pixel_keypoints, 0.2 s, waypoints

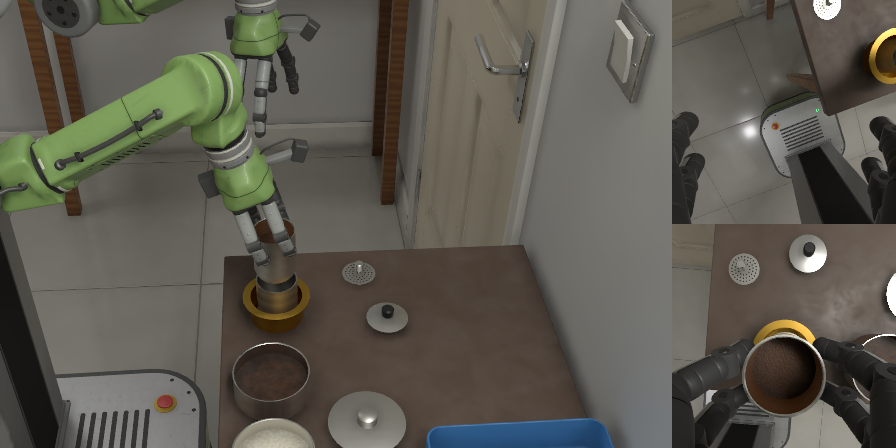R -85 18 1163, 28 70 66, 19 63 -75, 43, tips 19 -29 146, 18 30 146, -18 30 146, -18 -30 146. L -105 -179 1299, 5 84 54, -29 53 -80, 126, tips 18 74 147, 18 -74 147, -18 -74 147, -18 74 147. Base. Camera 907, 2 -77 -64

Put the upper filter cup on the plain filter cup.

R405422501435503496439538506t499509498i500488497m500488498r500513497 L422208500412354500446293500 B500500500
